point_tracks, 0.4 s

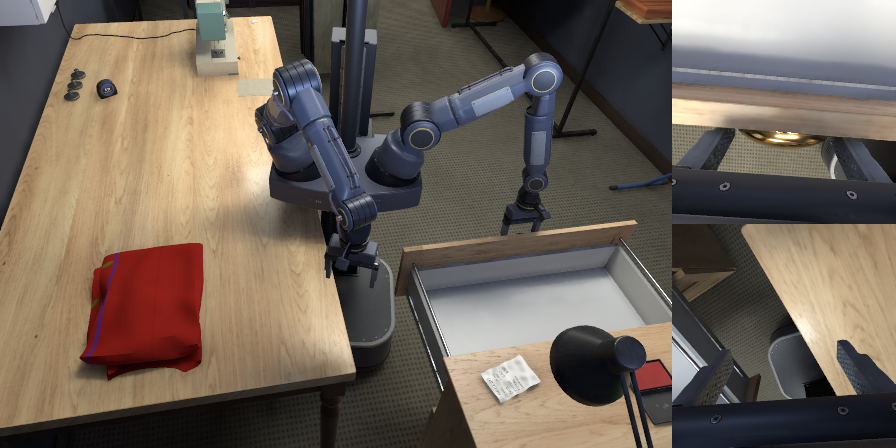R 36 131 1271, -4 71 71, -97 -20 15, 100. L 582 42 1654, -1 80 60, -98 11 -16, 92. Base. Camera 1980, 4 -70 -71
0: (352.7, 243.3, 1.186)
1: (373.4, 281.7, 1.262)
2: (326.1, 271.1, 1.279)
10: (525.6, 205.5, 1.582)
11: (500.6, 238.2, 1.645)
12: (533.0, 234.3, 1.663)
base: (0.000, 0.000, 0.000)

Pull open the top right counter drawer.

0: (352.5, 243.0, 1.186)
1: (373.3, 281.5, 1.262)
2: (326.0, 270.9, 1.280)
10: (520.5, 197.3, 1.607)
11: (497.3, 229.4, 1.672)
12: (526.4, 226.1, 1.689)
